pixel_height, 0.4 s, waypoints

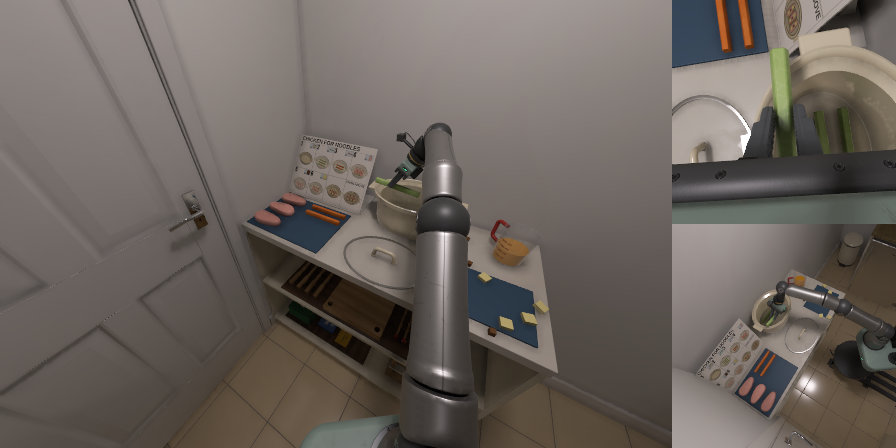R 216 401 764, -40 86 32, 59 -2 81, 19. Base. Head -5 38. Camera 614, 0 62 79, 100 0 0

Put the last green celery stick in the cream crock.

R412186196502502501497 B500500500 E500499
